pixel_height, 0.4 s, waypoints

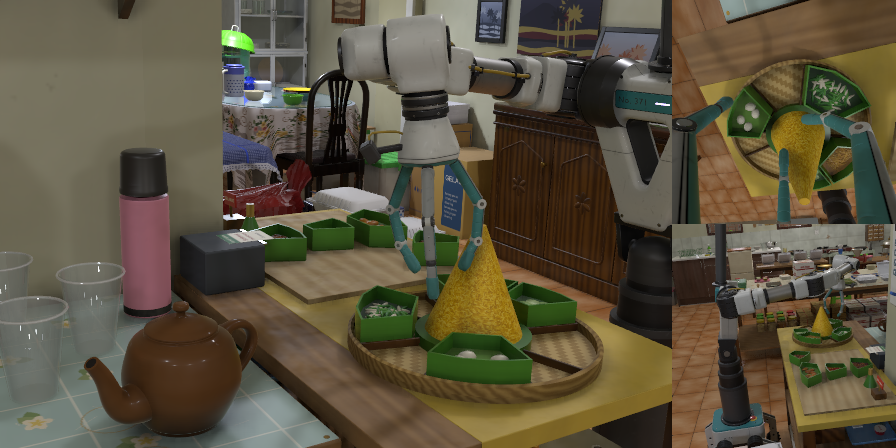R 146 330 1039, 14 99 -1, 19 -2 98, 95, tips 0 -90 199, 31 18 199, -31 18 199. Base. Camera 463, 1 25 97, 100 -3 0

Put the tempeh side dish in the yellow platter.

R372232141503531511499t500499500i500500500m500499500 B500500500
